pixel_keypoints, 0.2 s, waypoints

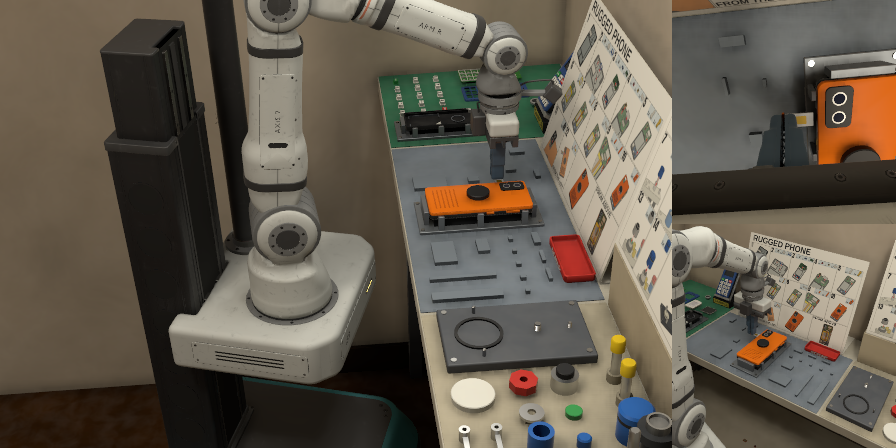R 275 -92 1739, 6 84 55, 4 54 -84, 2. Camera 930, -6 -84 -55

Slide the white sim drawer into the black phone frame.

R662328497659418496661425498
